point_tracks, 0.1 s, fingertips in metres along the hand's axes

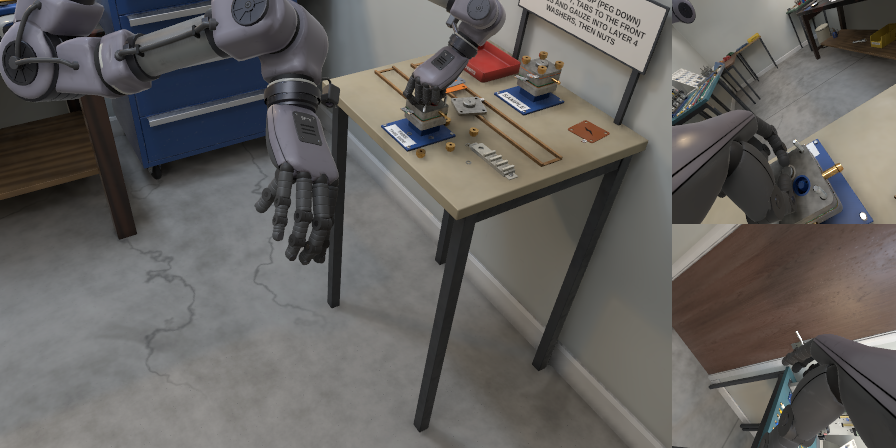R -58 4 757, -38 87 31, 56 49 -67, 96, tips 15 -12 123, 26 105 124, 5 106 125, -16 106 122, -40 102 103. L 191 -261 1396, -7 70 71, 86 -32 40, 3, tips 15 -33 108, 22 -56 110, 5 -45 63, -12 -43 56, -28 -41 51. Base. Camera 797, 3 -75 -66
0: (324.2, 133.9, 0.720)
1: (262.4, 203.4, 0.796)
2: (312.2, 251.3, 0.719)
3 thumb: (0.015, -0.012, 0.123)
4 index: (0.026, 0.105, 0.124)
5 middle: (0.005, 0.106, 0.125)
6 ring: (-0.016, 0.106, 0.122)
7 little: (-0.040, 0.102, 0.103)
10: (432.2, 55.5, 1.310)
11: (426.5, 102.6, 1.400)
12: (418.2, 105.2, 1.391)
13 thumb: (0.015, -0.033, 0.108)
14 index: (0.022, -0.056, 0.110)
15 middle: (0.005, -0.045, 0.063)
16 ring: (-0.012, -0.043, 0.056)
17 little: (-0.028, -0.041, 0.051)
base: (0.000, 0.000, 0.000)

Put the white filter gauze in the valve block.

10: (432.2, 55.4, 1.310)
11: (426.7, 102.5, 1.401)
12: (418.0, 105.2, 1.391)
13 thumb: (0.015, -0.032, 0.108)
14 index: (0.022, -0.057, 0.110)
